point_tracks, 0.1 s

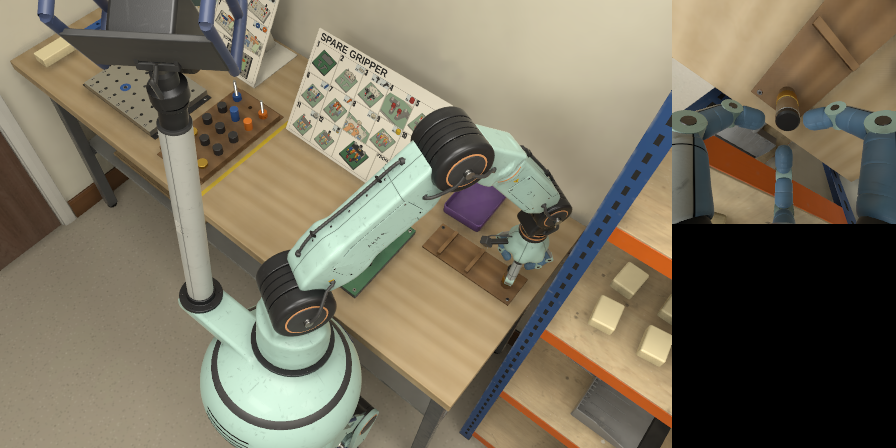R 407 100 1416, -1 56 83, 48 -73 49, 40, tips 0 -28 133, 24 14 133, -24 14 132. Base. Camera 1322, 0 -55 -83
0: (527.7, 238.7, 1.317)
1: (509.1, 277.0, 1.401)
2: (518.0, 257.0, 1.431)
3: (0.000, -0.028, 0.133)
4: (0.024, 0.014, 0.133)
5: (-0.024, 0.014, 0.132)
base: (0.000, 0.000, 0.000)

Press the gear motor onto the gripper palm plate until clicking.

0: (527.2, 239.0, 1.321)
1: (508.8, 277.2, 1.406)
2: (517.7, 257.3, 1.436)
3: (0.000, -0.029, 0.132)
4: (0.024, 0.015, 0.133)
